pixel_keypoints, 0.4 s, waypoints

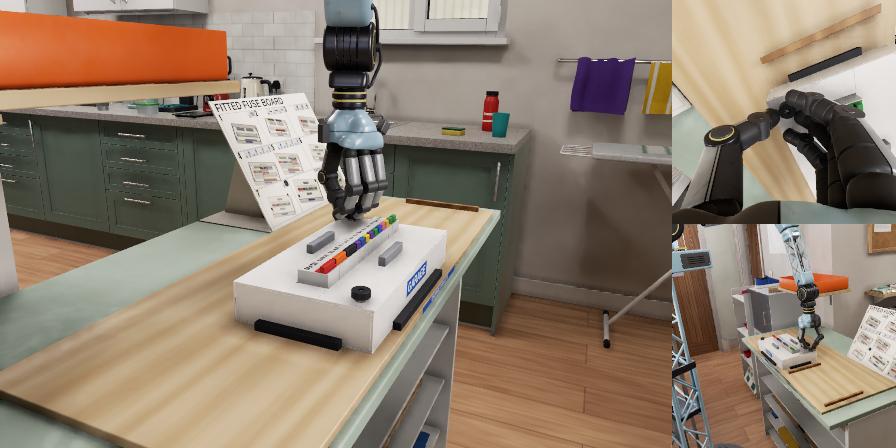R 20 -33 999, -2 96 28, 65 22 -72, 19, tips 0 -18 175, 30 10 175, 0 24 179, -30 10 175. Camera 352, 2 -96 -29

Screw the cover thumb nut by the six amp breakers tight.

R511350491499444499521453484t500486500i500518502m500510499r500518502
